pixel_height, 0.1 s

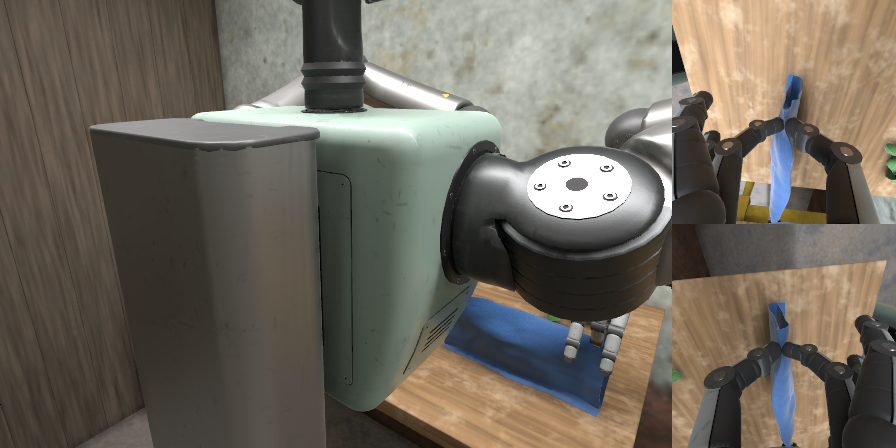R 402 388 565, -5 100 -5, -66 -8 -75, 0, tips 0 -12 143, 23 78 145, 0 5 143, -23 77 145. L 231 388 720, -5 100 -5, 65 7 75, 0, tips 0 10 143, 23 -78 145, 0 -7 144, -23 -78 145. Base. Camera 520, -1 32 95, 100 2 0

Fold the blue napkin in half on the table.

R598337132t500516493i500500500m500478488r500500500 L460292132t500484493i500500500m500524486r500500500 B500500500
